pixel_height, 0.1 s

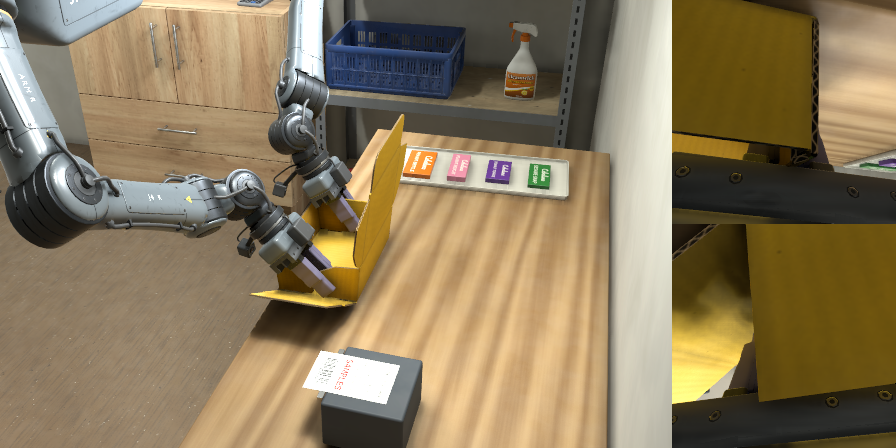R -31 747 1041, 68 70 -21, 31 -1 95, 25. L 20 754 1248, 55 81 -17, 31 -1 95, 13. Base. Camera 784, -1 52 85, 100 2 0

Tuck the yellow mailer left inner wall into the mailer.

R327282035500500499500 L355222026501500499496 B500500500
